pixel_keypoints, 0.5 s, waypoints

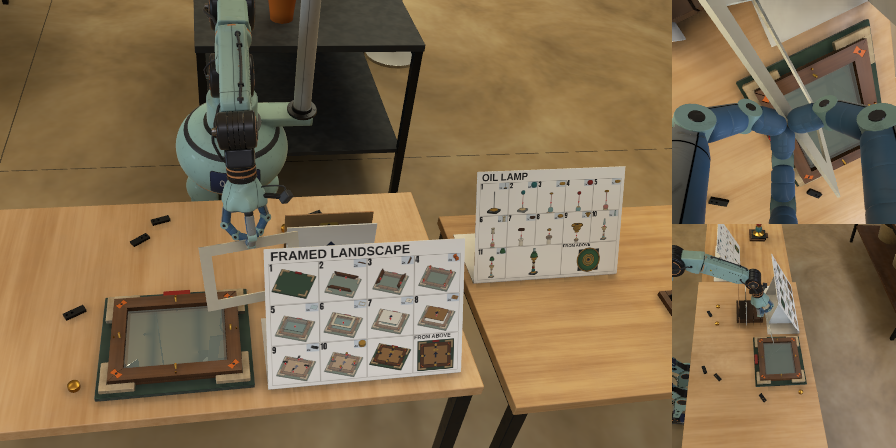R -182 39 1438, 3 87 49, -68 38 -63, 0, tips 0 -7 132, 10 6 132, -5 2 132. Base. Camera 1221, 8 -74 -67

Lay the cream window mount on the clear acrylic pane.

R334481479352559471337569461t500518484i474485473m523488474 B500500500
